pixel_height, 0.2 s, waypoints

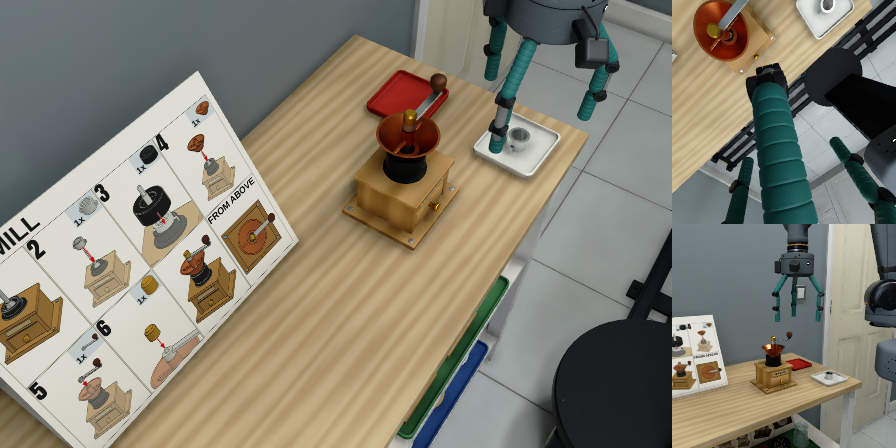R 219 581 606, 0 100 0, 58 0 82, 127. Camera 864, -1 80 61, 100 1 0

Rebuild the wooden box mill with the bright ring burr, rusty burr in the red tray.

R511102292500484505460
